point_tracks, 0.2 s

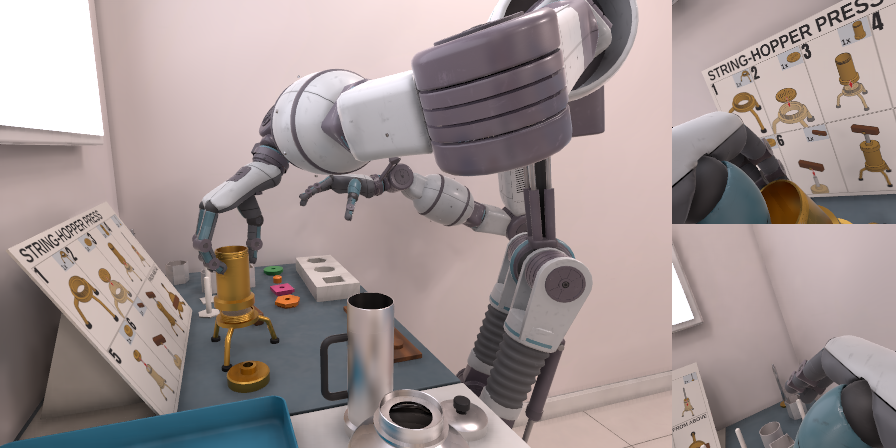R -26 -50 1120, -49 65 -58, -87 -36 33, 119, tips 21 -14 152, 30 130 154, 6 130 155. L -181 59 707, 1 98 19, 71 -14 69, 49, tips 21 -23 153, 29 -94 154, 6 -91 154. Base. Camera 1192, -1 -98 -19
0: (346.1, 179.5, 1.189)
1: (347.6, 213.9, 1.096)
2: (304.4, 196.5, 1.143)
3: (0.021, -0.014, 0.152)
4: (0.030, 0.130, 0.154)
5: (0.006, 0.130, 0.155)
10: (228.0, 188.1, 0.684)
11: (248.8, 252.7, 0.731)
12: (214.0, 260.4, 0.683)
13: (0.021, -0.023, 0.153)
14: (0.029, -0.094, 0.154)
15: (0.006, -0.091, 0.154)
base: (0.000, 0.000, 0.000)

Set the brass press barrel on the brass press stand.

0: (346.2, 179.6, 1.189)
1: (347.6, 213.9, 1.097)
2: (304.4, 196.6, 1.143)
10: (229.3, 189.5, 0.690)
11: (246.4, 254.3, 0.731)
12: (219.3, 260.3, 0.694)
13: (0.023, -0.051, 0.147)
14: (0.029, -0.076, 0.151)
15: (0.006, -0.081, 0.151)
